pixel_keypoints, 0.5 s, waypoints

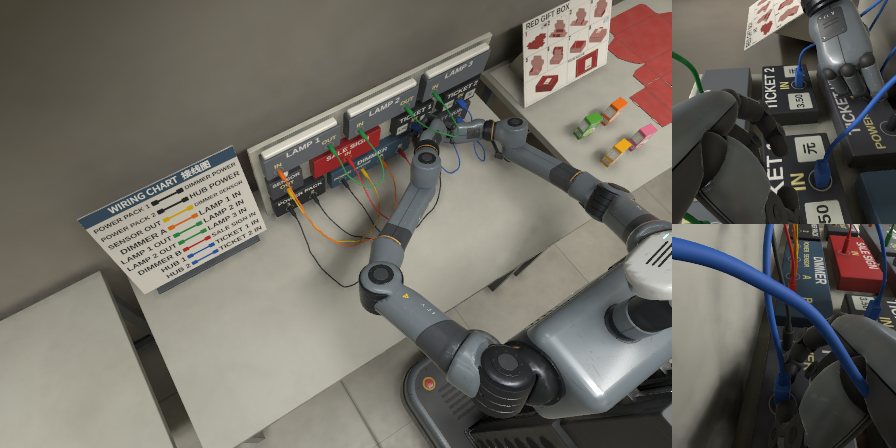R 347 -306 1514, -50 -40 76, -86 31 -40, 3, tips 16 35 107, 25 63 108, 6 45 64, -14 43 57. L 239 -273 1336, -38 -44 81, -79 61 -5, 15, tips 18 -25 108, 26 -68 109, 6 -44 75, -13 -40 67. Base. Camera 1279, 0 -43 -90

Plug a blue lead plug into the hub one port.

R630368502605354501602355503t506522487i498479487m500500500r500500500 L606374501575363501588350501t500500500i500500500m500500500r500500500 B500500500
